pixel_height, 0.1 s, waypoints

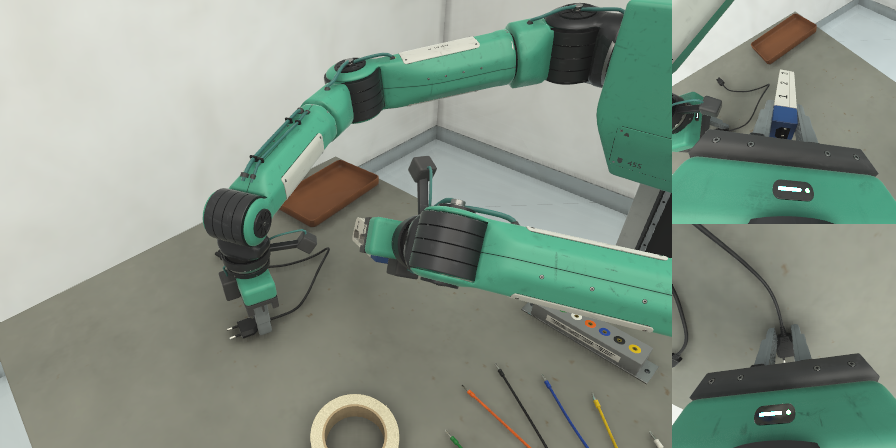R -157 585 510, 0 100 -1, 40 -1 -92, 22. L 43 452 539, -27 58 77, 94 34 7, 30. Camera 599, -4 61 79, 100 6 0

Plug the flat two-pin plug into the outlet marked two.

R259312029500501500478 L382239147499500500470
